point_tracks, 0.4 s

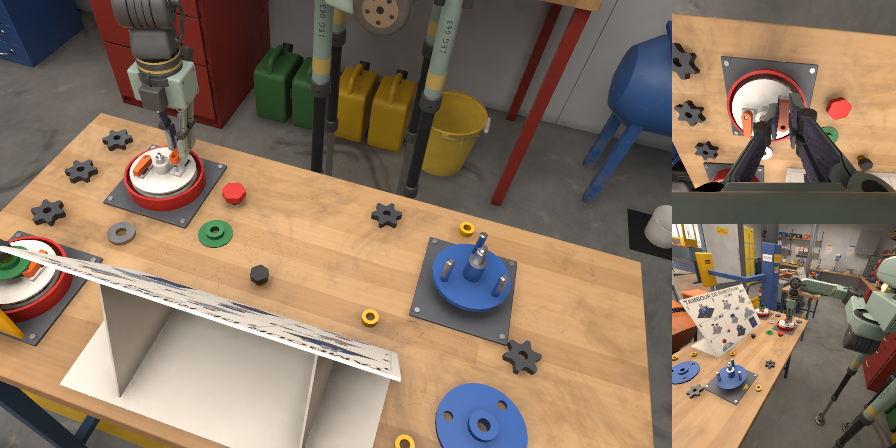R -266 -140 854, -5 63 77, 97 22 -11, 12. Camera 680, 5 -63 -78
0: (163.5, 80.5, 0.761)
1: (169.6, 138.7, 0.855)
2: (187.1, 142.5, 0.852)

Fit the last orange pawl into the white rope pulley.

0: (163.0, 83.9, 0.763)
1: (172.9, 142.0, 0.858)
2: (183.8, 144.4, 0.855)
